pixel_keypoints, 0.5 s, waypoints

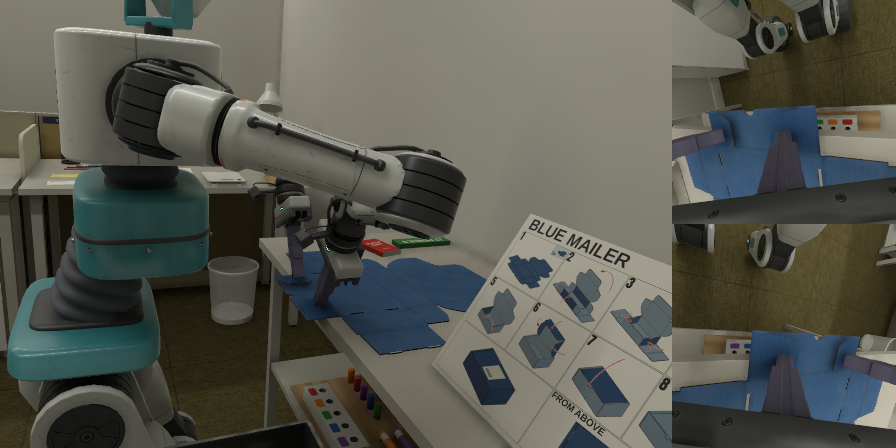R -31 152 1037, -25 72 65, -31 -69 65, 0. L -87 112 1166, 11 98 -18, -38 21 90, 0. Base. Camera 447, 8 -96 -27

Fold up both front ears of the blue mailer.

R503533478490605474486591479 L455474505458552509461550509 B500500500
